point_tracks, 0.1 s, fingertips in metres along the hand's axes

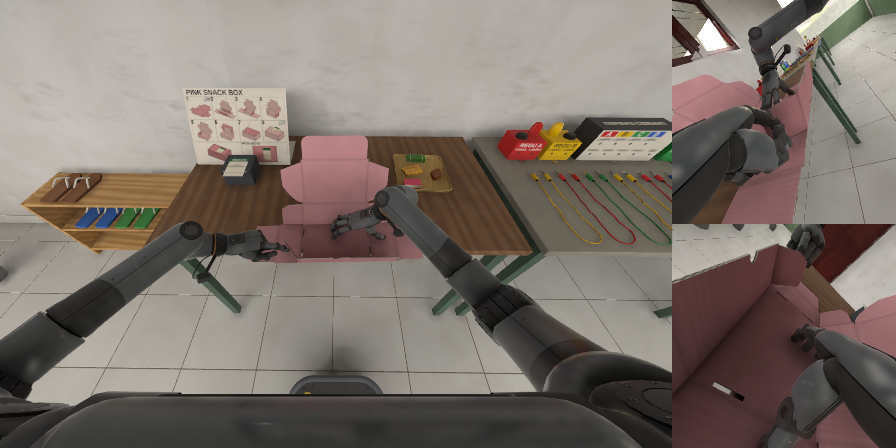R 76 46 791, -1 57 82, -100 -7 4, 96, tips 17 -37 106, 32 130 106, 6 132 107, -20 131 104. L -209 99 709, 35 47 81, -86 51 7, 0, tips 35 -77 95, 29 -109 121, 6 -40 65, -13 -38 59. Base. Head 0 52. Camera 1425, 0 -62 -78
0: (360.4, 215.5, 0.692)
1: (373.7, 237.6, 0.788)
2: (340.2, 235.0, 0.793)
3 thumb: (0.017, -0.037, 0.106)
4 index: (0.032, 0.130, 0.106)
5 middle: (0.006, 0.132, 0.107)
6 ring: (-0.020, 0.131, 0.104)
10: (241.3, 239.2, 0.611)
11: (264.8, 256.7, 0.709)
12: (270.2, 253.5, 0.708)
13 thumb: (0.035, -0.077, 0.095)
14 index: (0.029, -0.109, 0.121)
15 middle: (0.006, -0.040, 0.065)
16 ring: (-0.013, -0.038, 0.059)
base: (0.000, 0.000, 0.000)
head: (0.000, 0.899)

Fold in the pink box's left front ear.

0: (360.1, 218.3, 0.702)
1: (373.7, 240.1, 0.797)
2: (340.5, 237.9, 0.802)
3 thumb: (0.017, -0.035, 0.108)
4 index: (0.032, 0.129, 0.106)
5 middle: (0.006, 0.123, 0.113)
10: (252.9, 234.0, 0.619)
11: (274.7, 252.8, 0.716)
12: (280.2, 249.9, 0.714)
13 thumb: (0.035, -0.078, 0.095)
14 index: (0.030, -0.111, 0.120)
